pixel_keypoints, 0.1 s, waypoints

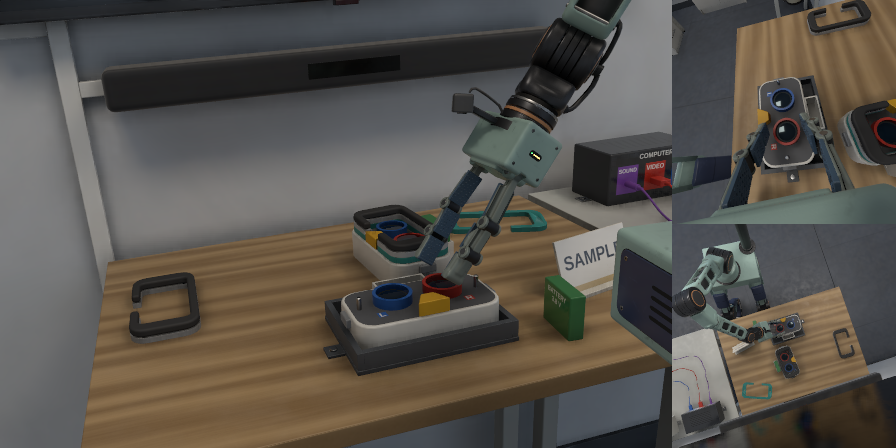R 133 39 783, -51 86 8, -36 -29 89, 56. Camera 409, -7 -94 -34

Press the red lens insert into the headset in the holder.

R659422501623563501592532501
